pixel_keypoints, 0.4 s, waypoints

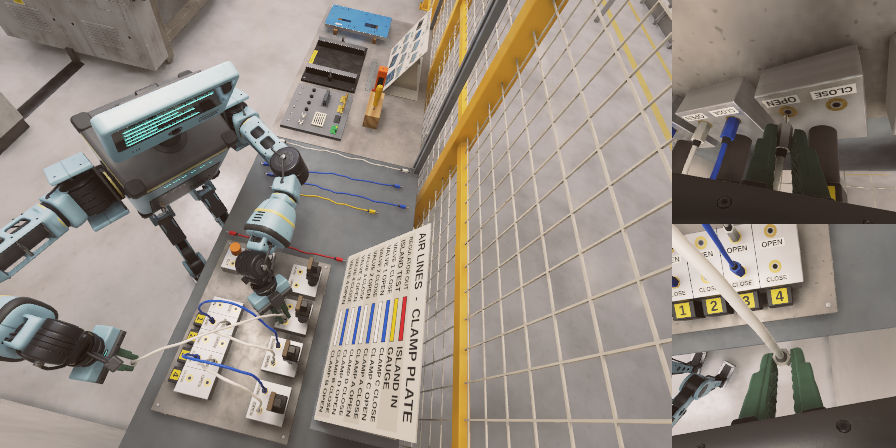R -504 338 790, 16 54 82, -13 84 -53, 14. L -155 274 956, 30 80 52, 73 -54 42, 15. Base. Camera 1062, 11 -51 -85

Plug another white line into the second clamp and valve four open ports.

R256688500296698495292711505 L430596511449635507444641514 B500500500
